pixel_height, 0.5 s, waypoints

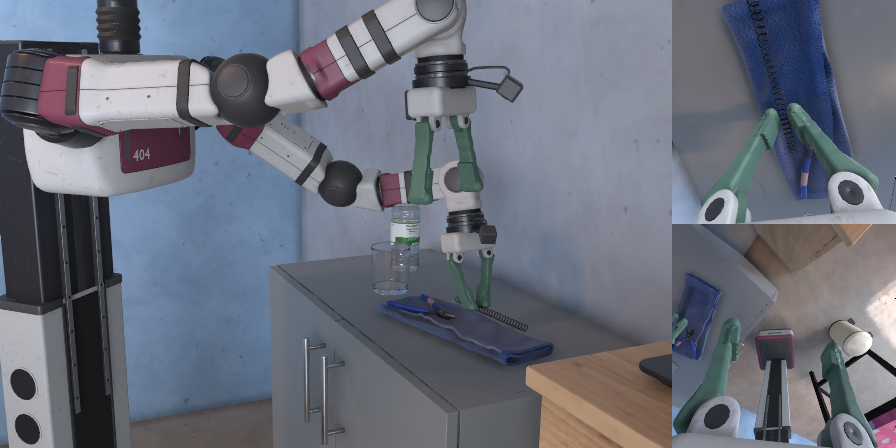R 135 153 910, 7 100 -6, -65 0 -76, 100. L 238 403 1234, 12 97 -21, -87 1 -49, 11. Camera 457, 0 21 98, 100 0 0

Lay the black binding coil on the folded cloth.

R446187305 L474317029500504500515
